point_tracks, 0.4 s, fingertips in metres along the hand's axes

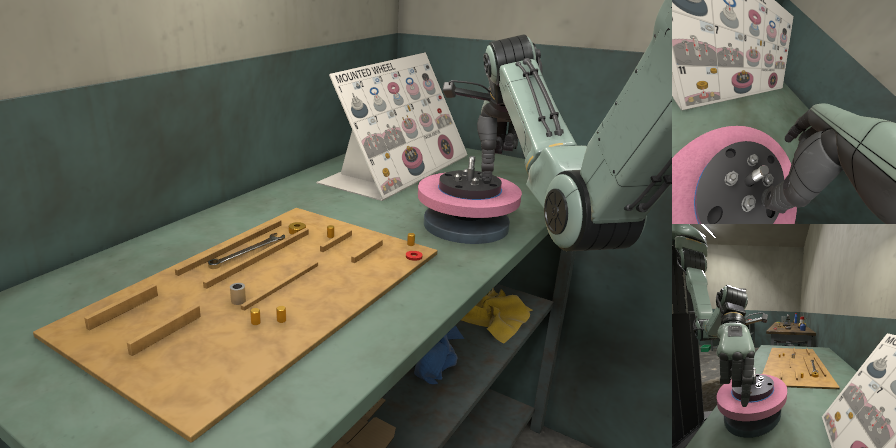R 307 -119 1181, 1 90 44, 29 -43 86, 59, tips 20 3 148, 20 110 150, 8 53 90, -13 49 79. Base. Camera 493, 0 -91 -41
0: (494.5, 104.8, 1.128)
1: (486.6, 170.7, 1.147)
2: (489.4, 157.1, 1.215)
3 thumb: (0.020, 0.003, 0.148)
4 index: (0.020, 0.110, 0.150)
5 middle: (0.008, 0.053, 0.090)
6 ring: (-0.013, 0.049, 0.079)
base: (0.000, 0.000, 0.000)

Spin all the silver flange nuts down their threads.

0: (488.1, 105.1, 1.124)
1: (480.3, 171.2, 1.143)
2: (483.4, 157.6, 1.211)
6 ring: (-0.013, 0.048, 0.079)
